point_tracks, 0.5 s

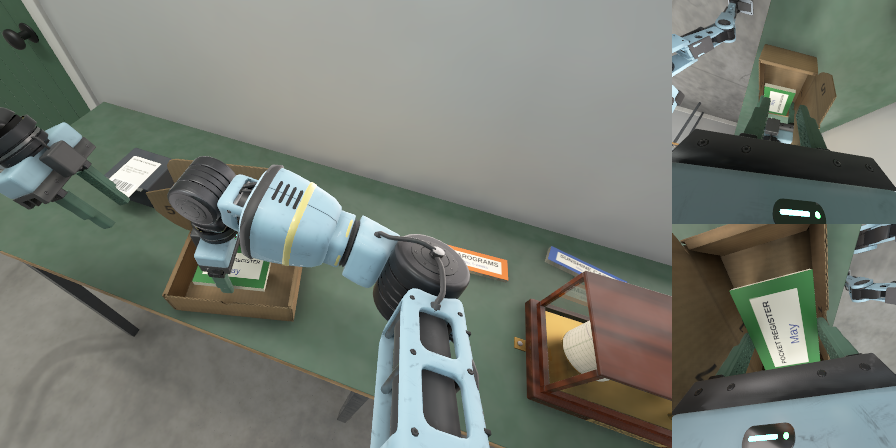R -192 76 602, -7 58 81, -8 81 -59, 85. L -350 -23 499, 39 59 71, 9 -79 61, 38. Base. Camera 1500, 6 -59 -80
0: (218.6, 227.0, 0.505)
1: (239.9, 240.2, 0.633)
2: (225.2, 289.2, 0.572)
10: (27.8, 150.7, 0.414)
11: (119.5, 194.6, 0.516)
12: (100.5, 222.8, 0.481)
base: (0.000, 0.000, 0.000)

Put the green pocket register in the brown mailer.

0: (226.8, 249.6, 0.561)
1: (244.4, 258.3, 0.688)
2: (232.3, 302.9, 0.629)
